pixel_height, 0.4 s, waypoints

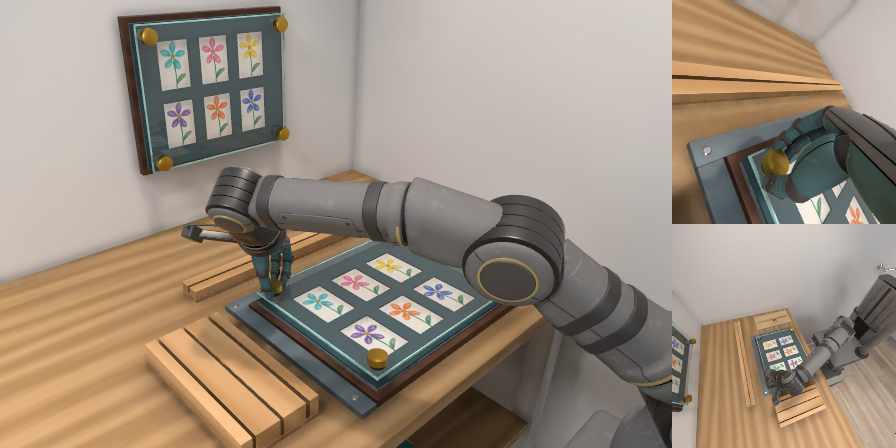R -83 461 699, 0 100 0, 33 0 94, 23, tips 10 22 104, 20 58 105, 5 57 105. Base. Camera 511, 1 45 89, 100 -2 0

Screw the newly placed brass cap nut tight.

R280264082494494495513t503493500i500506500m500506500 B500500500
